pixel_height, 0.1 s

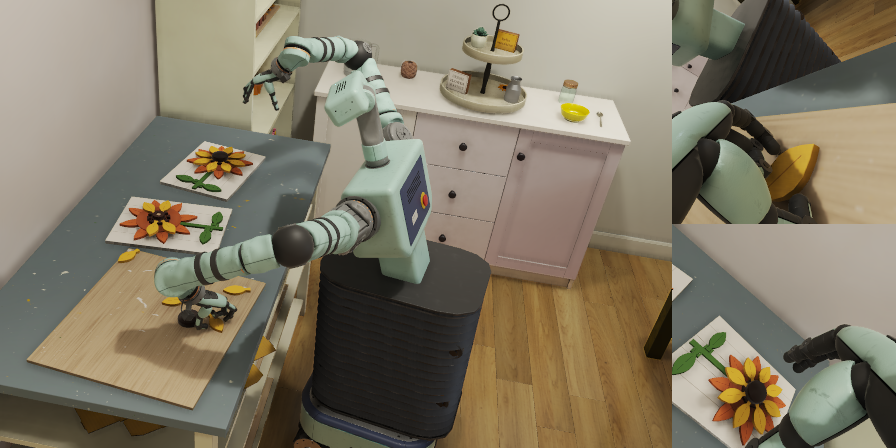R -134 874 1897, 0 100 0, -94 0 34, 81, tips 13 -10 103, 18 89 104, 3 90 105. L -174 1163 1252, 1 100 1, -83 1 -55, 25, tips 13 -13 90, 13 -65 91, 5 -37 62. Base. Camera 1173, 6 56 83, 100 -10 0

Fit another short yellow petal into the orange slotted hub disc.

R260103299t500500500 L215325007500500500501t500500500i500500500m500500499 B500500500
